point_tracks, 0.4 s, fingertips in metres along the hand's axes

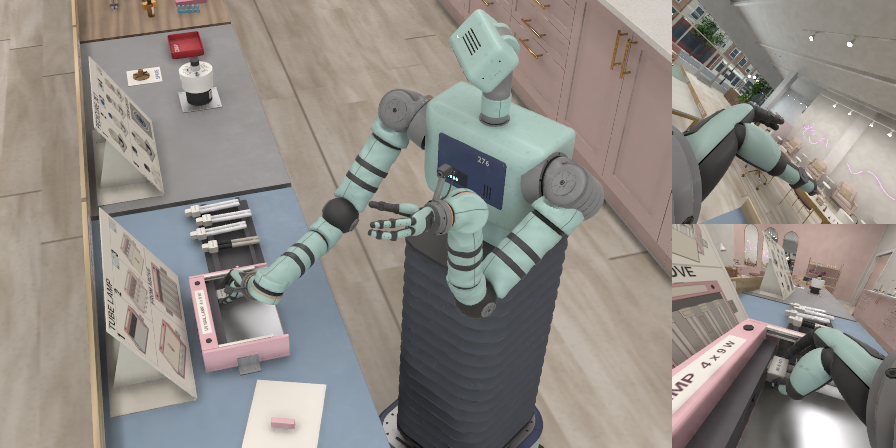R -282 178 2130, -58 61 54, -14 -72 67, 13, tips 6 24 103, 12 61 105, 5 37 53. L 68 -14 1513, -99 -11 -3, 2 -43 90, 81, tips 13 10 103, 18 -89 104, 3 -89 105. Base. Camera 1514, -2 -77 -63
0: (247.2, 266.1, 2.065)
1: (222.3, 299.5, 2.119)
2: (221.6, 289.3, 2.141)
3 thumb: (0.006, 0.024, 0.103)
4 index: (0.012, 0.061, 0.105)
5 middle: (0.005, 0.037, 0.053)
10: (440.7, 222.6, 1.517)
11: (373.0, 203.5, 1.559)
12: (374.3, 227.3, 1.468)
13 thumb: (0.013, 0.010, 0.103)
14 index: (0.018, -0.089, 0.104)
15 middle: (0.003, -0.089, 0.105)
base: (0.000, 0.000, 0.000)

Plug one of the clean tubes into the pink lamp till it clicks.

0: (243.2, 267.8, 2.065)
1: (218.3, 299.2, 2.123)
2: (217.8, 292.7, 2.136)
3 thumb: (0.018, 0.065, 0.079)
4 index: (0.021, 0.017, 0.079)
5 middle: (0.006, 0.038, 0.053)
10: (439.2, 223.1, 1.517)
11: (371.6, 204.0, 1.559)
12: (372.7, 227.9, 1.468)
